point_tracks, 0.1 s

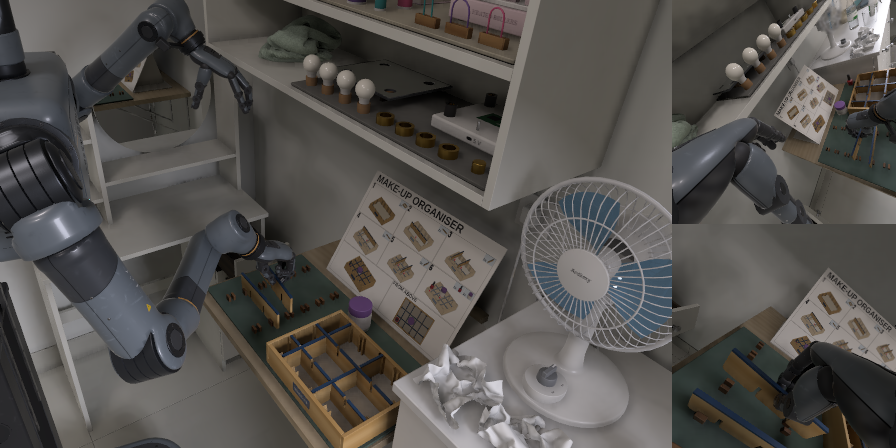R -143 129 1280, 1 82 58, 82 -34 47, 0, tips 17 38 122, 24 55 124, 6 53 124, -13 41 62. L -271 -279 1261, -6 84 53, -100 -5 -4, 96, tips 17 13 122, 29 -106 123, 6 -107 125, -18 -107 121. Base. Camera 1669, 6 -84 -54
0: (271.5, 236.7, 1.210)
1: (271.5, 278.6, 1.275)
2: (278.8, 275.4, 1.284)
3: (0.017, 0.038, 0.122)
4: (0.024, 0.055, 0.124)
5: (0.006, 0.053, 0.124)
6: (-0.013, 0.041, 0.062)
10: (217.0, 52.5, 1.197)
11: (195.1, 102.9, 1.259)
12: (244.7, 105.7, 1.263)
13: (0.017, 0.013, 0.122)
14: (0.029, -0.106, 0.123)
15: (0.006, -0.107, 0.125)
16: (-0.018, -0.107, 0.121)
base: (0.000, 0.000, 0.000)

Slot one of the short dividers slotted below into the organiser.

0: (272.8, 223.6, 1.186)
1: (272.5, 267.1, 1.250)
2: (280.0, 264.0, 1.260)
3: (0.020, 0.059, 0.114)
4: (0.023, 0.043, 0.120)
5: (0.006, 0.042, 0.118)
6: (-0.013, 0.041, 0.060)
10: (217.0, 52.6, 1.197)
11: (195.0, 102.9, 1.259)
12: (244.7, 105.7, 1.263)
